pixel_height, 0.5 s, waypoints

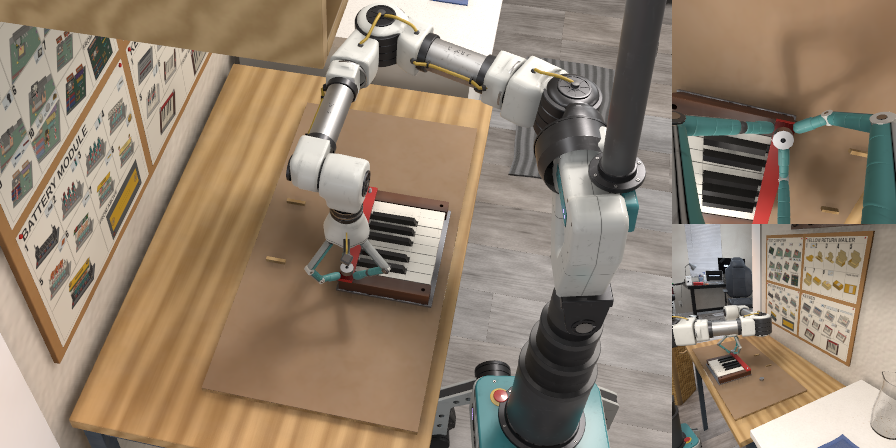R 4 1476 1090, 0 100 0, -87 0 50, 29, tips 0 -21 168, 18 10 167, -18 10 167. Base. Camera 1513, -1 77 64, 100 1 0

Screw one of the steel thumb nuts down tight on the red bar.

R346278038500359500495t500504500i497498500m503499500 B500500500
